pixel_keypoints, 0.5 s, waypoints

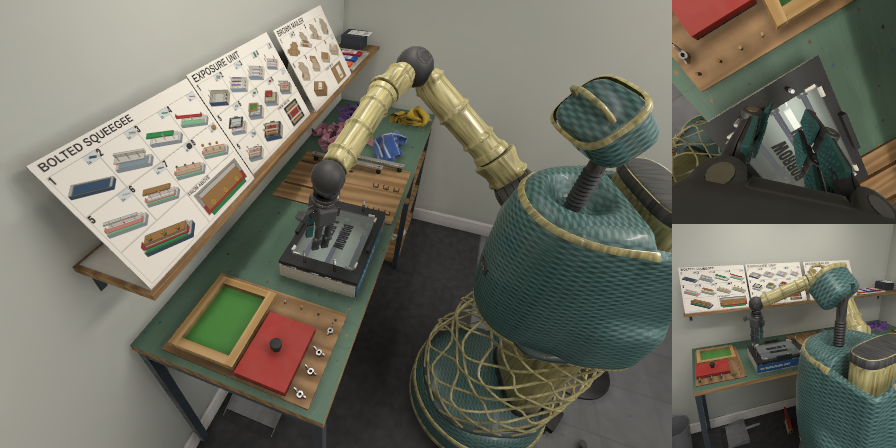R -56 41 1072, -16 69 71, -39 -70 60, 39. Camera 937, 2 -74 -68

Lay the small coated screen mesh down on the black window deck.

R433498452431555450437531459
